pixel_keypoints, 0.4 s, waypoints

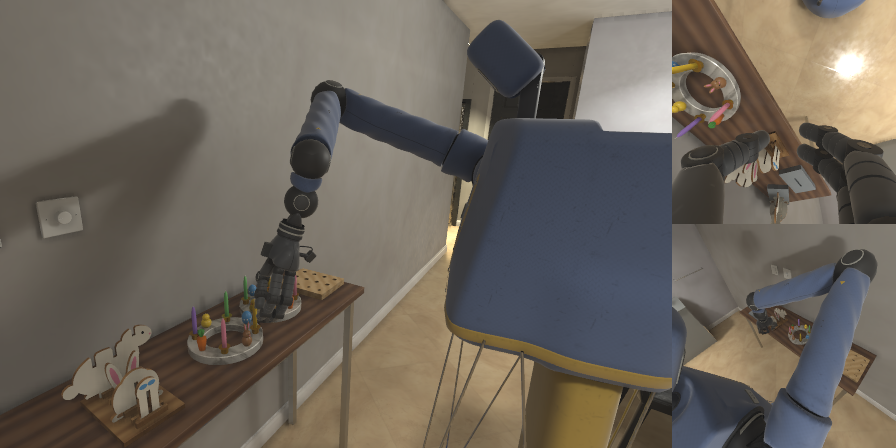R -167 194 871, -34 93 12, 47 28 -84, 36, tips 0 -30 177, 15 29 178, -15 29 178. Base. Camera 659, 3 -96 -26

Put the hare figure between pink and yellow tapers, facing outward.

done
